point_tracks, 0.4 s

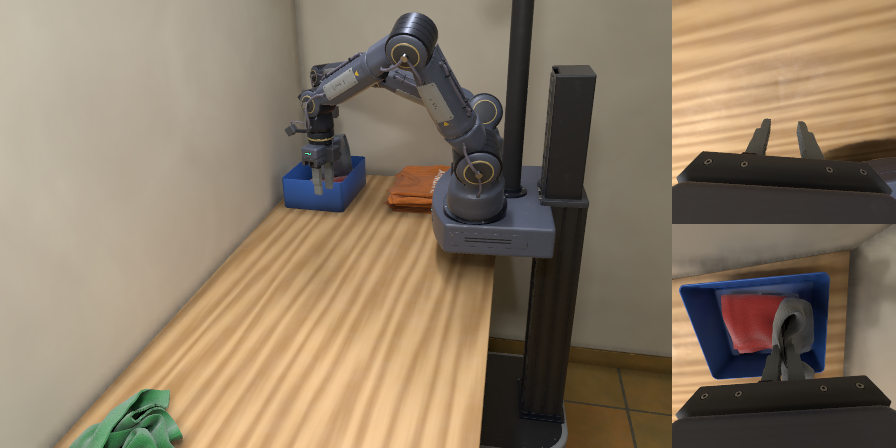R -31 -306 2136, 5 91 42, 32 -41 85, 8. L -31 -96 1555, 5 91 41, 55 -37 75, 37. Base. Camera 809, -5 -91 -41
0: (324.1, 103.6, 2.086)
1: (324.8, 138.2, 2.124)
2: (327.5, 135.9, 2.148)
10: (320.2, 141.2, 1.505)
11: (329.2, 182.5, 1.576)
12: (316.6, 189.7, 1.534)
base: (0.000, 0.000, 0.000)

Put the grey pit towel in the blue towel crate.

0: (320.6, 115.8, 2.065)
1: (321.6, 150.4, 2.105)
2: (323.9, 148.3, 2.125)
10: (320.2, 141.2, 1.505)
11: (329.2, 182.5, 1.576)
12: (316.6, 189.7, 1.533)
